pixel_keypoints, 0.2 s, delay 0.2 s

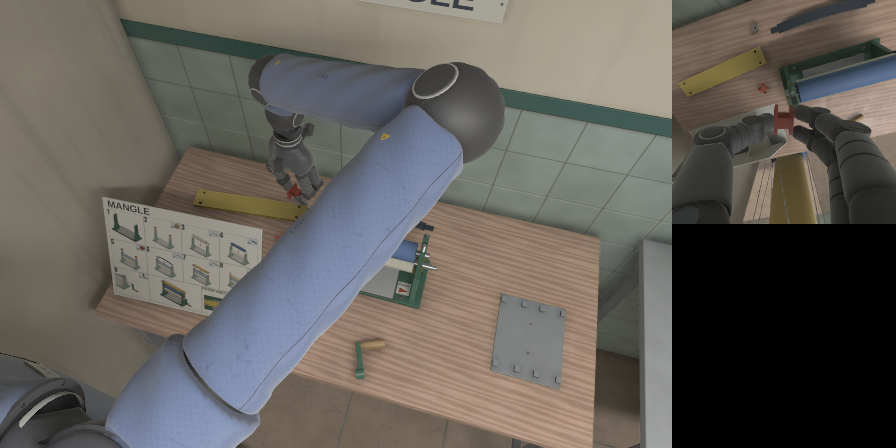R -97 -82 1258, 2 53 85, 81 49 -32, 22, tips 0 -23 176, 15 21 178, -15 22 178. Base. Camera 2125, -2 -53 -85

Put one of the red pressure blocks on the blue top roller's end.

R464415516463458511474462518t500507498i500494498m500495499
